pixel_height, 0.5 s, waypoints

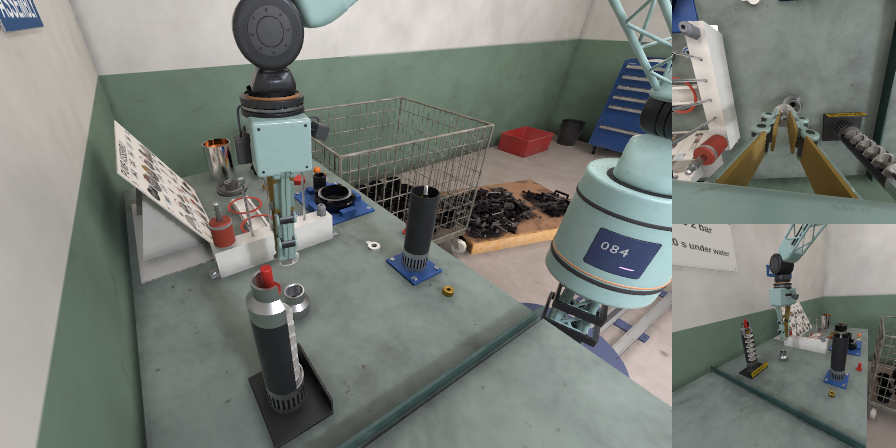R -98 354 470, -3 100 -1, 35 0 -94, 16. Base. Camera 508, 0 55 83, 100 1 0

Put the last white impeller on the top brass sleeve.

R368190232502481497493 B500500500
